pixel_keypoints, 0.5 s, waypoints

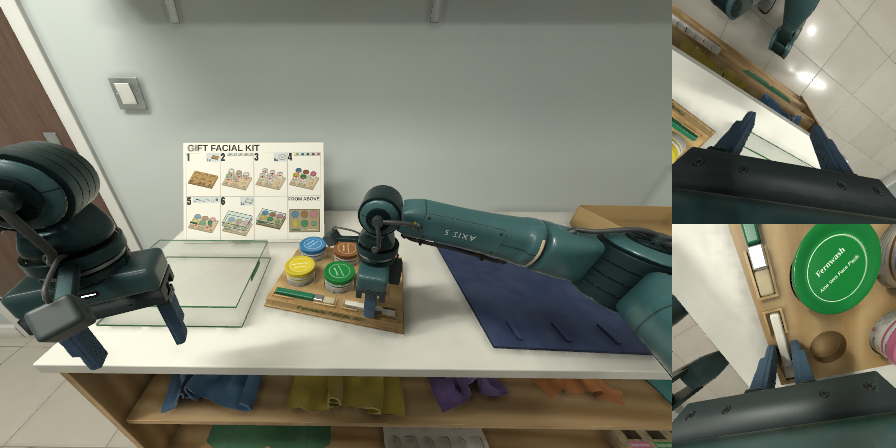R 67 159 457, -1 87 50, 24 -49 84, 20. L -246 150 293, -1 87 49, -93 18 -33, 77. Base. Camera 399, 0 -87 -49

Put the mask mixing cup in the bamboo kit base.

R559508428550616392553569478 L256566500 B500500500
